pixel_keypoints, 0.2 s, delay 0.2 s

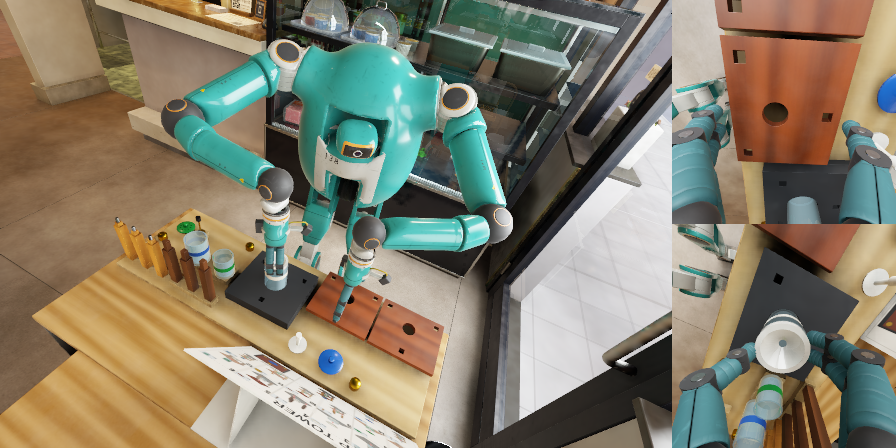R -153 93 795, -12 74 67, 7 68 -73, 52, tips 0 -37 145, 12 32 146, -12 31 146. L 34 189 824, -16 72 67, -43 56 -71, 126, tips 0 75 145, 12 -74 146, -12 -74 146. Base. Camera 751, 15 -73 -67

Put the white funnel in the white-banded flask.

R440499497441534501439570494t500496500i500504500m500504500 L521562500t500500500i500500500m500500500 B500500500
